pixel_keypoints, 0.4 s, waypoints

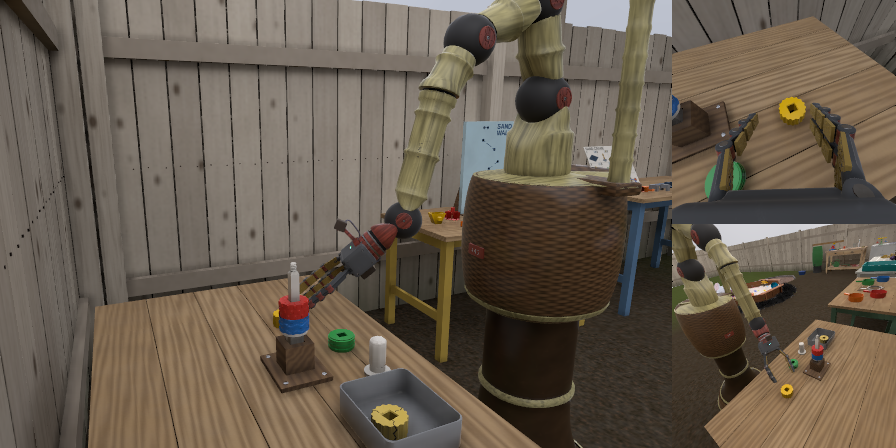R -67 166 1075, -77 63 10, -5 -21 98, 84. Camera 474, 0 -97 -22

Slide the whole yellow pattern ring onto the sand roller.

R509560512466622515469596513
